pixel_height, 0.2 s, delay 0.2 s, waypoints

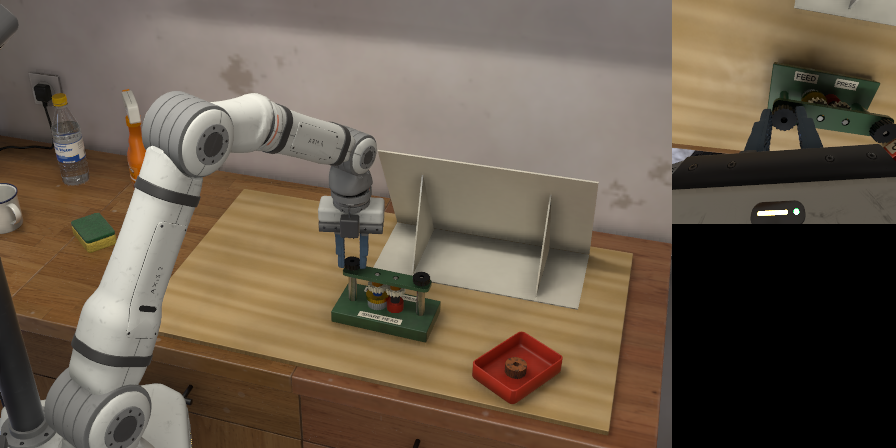R 6 952 1327, 0 100 0, 99 0 -11, 28. Base. Camera 1077, -1 55 83, 100 2 0

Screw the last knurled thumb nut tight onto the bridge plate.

R352259125500535500510 B500500499
